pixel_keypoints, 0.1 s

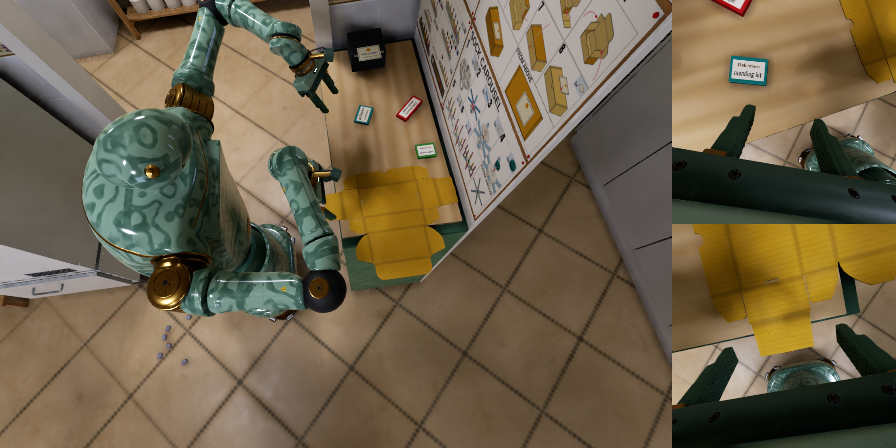R -20 -75 903, 43 28 86, 12 92 -36, 110. L -21 -373 961, 51 42 75, -39 89 -23, 62. Base. Camera 911, -7 -35 -93

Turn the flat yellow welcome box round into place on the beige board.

R471433500489429500495489500 L466256488476325489494298482 B500500500
